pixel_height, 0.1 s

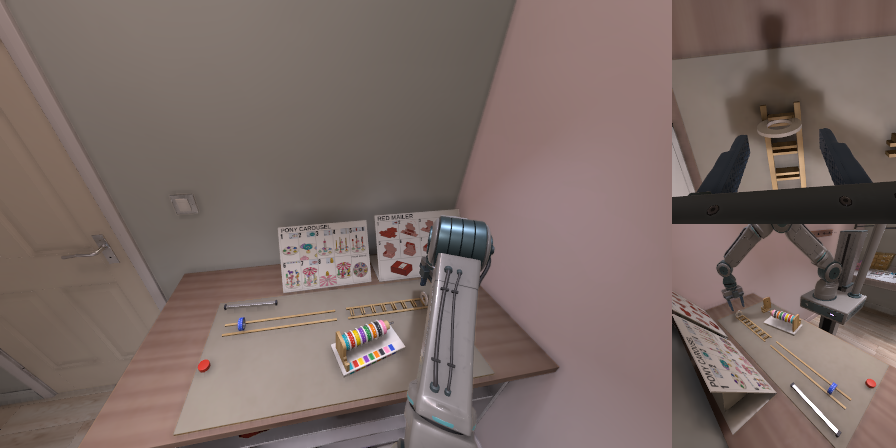R 353 651 619, 0 100 -1, 14 -1 -99, 65. Base. Camera 739, 0 50 87, 100 0 0

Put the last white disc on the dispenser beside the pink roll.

R428288087501501500500 B500500500
